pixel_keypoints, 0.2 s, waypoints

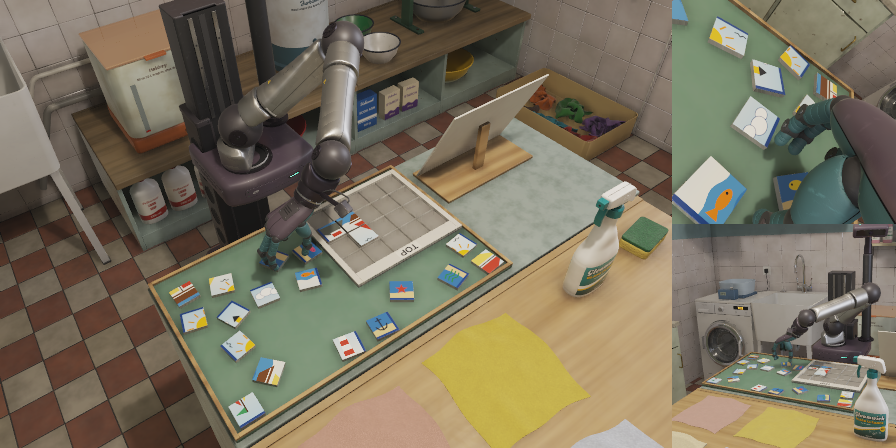R -100 70 1186, 1 72 69, -88 33 -34, 58, tips 15 10 124, 24 83 126, 7 83 126, -10 40 66, -22 39 60. Base. Camera 950, -5 -71 -70

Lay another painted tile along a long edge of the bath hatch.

R421530479446578481409599481t500500500i500500500m500500500r500501499l500500500 B499500500
